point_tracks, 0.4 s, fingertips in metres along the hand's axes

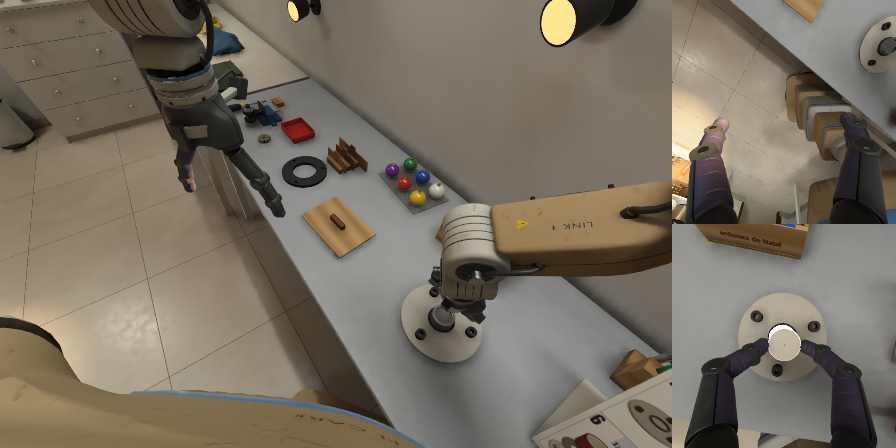R 248 163 590, 29 41 87, 64 59 -49, 33, tips 0 -24 146, 0 25 146. L -151 -40 408, 0 63 77, 94 26 -21, 126, tips 0 75 146, 0 -74 147. Base. Camera 1464, 0 -63 -77
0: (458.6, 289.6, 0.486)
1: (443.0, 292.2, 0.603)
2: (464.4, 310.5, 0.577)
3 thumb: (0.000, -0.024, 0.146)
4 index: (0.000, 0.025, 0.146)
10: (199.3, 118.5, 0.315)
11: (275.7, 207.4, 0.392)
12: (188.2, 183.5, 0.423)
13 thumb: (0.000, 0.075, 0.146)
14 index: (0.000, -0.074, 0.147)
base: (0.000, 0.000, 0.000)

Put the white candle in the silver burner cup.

0: (450.1, 301.1, 0.524)
1: (439.4, 303.5, 0.638)
2: (453.6, 316.2, 0.619)
3 thumb: (0.000, -0.015, 0.143)
4 index: (0.000, 0.011, 0.142)
10: (199.2, 118.6, 0.315)
11: (275.6, 207.6, 0.392)
12: (188.1, 183.6, 0.423)
